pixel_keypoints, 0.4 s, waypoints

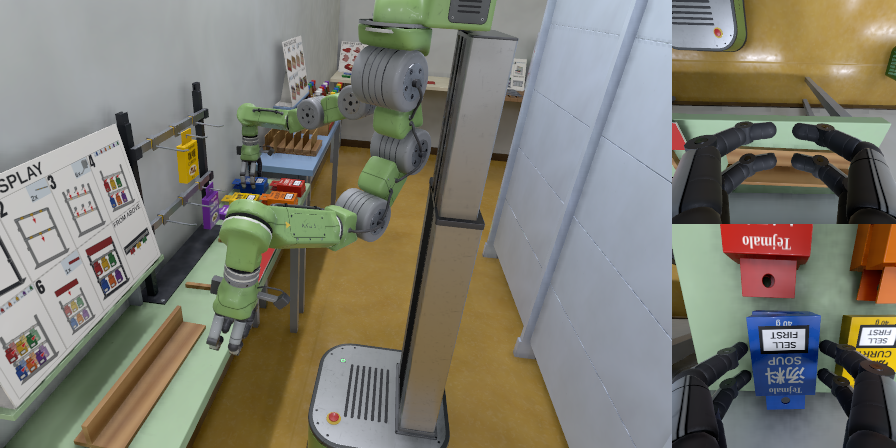R -327 -169 1691, -5 89 46, -8 46 -89, 79, tips 18 -48 147, 18 47 146, -18 48 146, -18 -48 147. L -197 219 818, -22 85 47, -14 45 -88, 15, tips 18 15 130, 18 -15 131, -18 -15 131, -18 16 131. Base. Camera 698, 6 -88 -47

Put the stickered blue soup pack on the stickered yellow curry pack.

R414390500419428496412440503t500509500i500495500m500495500r500505500 L403598500393679503397665497t500500500i500500500m500500500r500500500 B500500500
